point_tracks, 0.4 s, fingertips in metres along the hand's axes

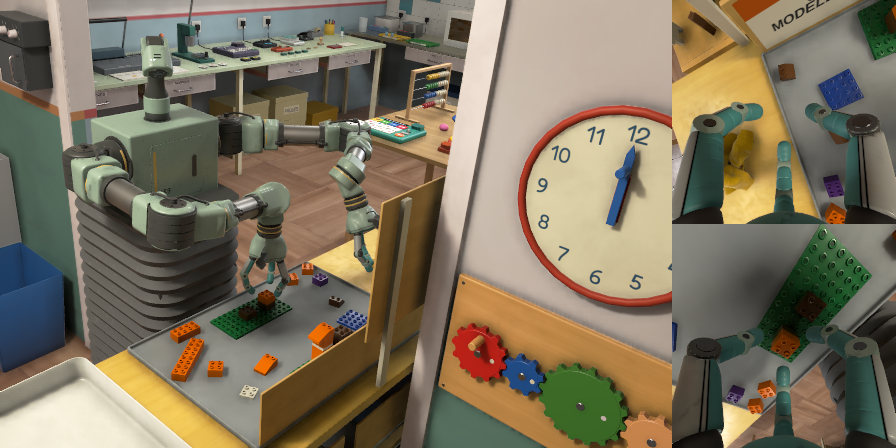R -173 156 1575, -9 90 43, -80 -32 50, 56, tips 0 -34 146, 33 18 146, -32 17 146. L 104 97 1630, 32 93 15, -55 32 -77, 56, tips 0 36 146, 31 -18 146, -31 -18 147. Base. Camera 1723, 8 -90 -44
0: (267.7, 243.1, 1.524)
1: (277.3, 291.3, 1.556)
2: (254.4, 280.1, 1.594)
3 thumb: (0.000, -0.034, 0.146)
4 index: (0.033, 0.018, 0.146)
5 middle: (-0.032, 0.017, 0.146)
10: (360.7, 217.2, 1.612)
11: (367.7, 266.0, 1.601)
12: (382.5, 255.4, 1.659)
13 thumb: (0.000, 0.036, 0.146)
14 index: (0.031, -0.018, 0.146)
15 middle: (-0.031, -0.018, 0.147)
base: (0.000, 0.000, 0.000)

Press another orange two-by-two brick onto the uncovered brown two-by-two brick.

0: (248.6, 264.5, 1.428)
1: (263.5, 313.5, 1.468)
2: (231.0, 304.7, 1.489)
3 thumb: (0.000, -0.040, 0.147)
4 index: (0.035, 0.020, 0.146)
5 middle: (-0.035, 0.020, 0.146)
10: (360.5, 217.3, 1.611)
11: (367.6, 266.2, 1.601)
12: (382.4, 255.5, 1.659)
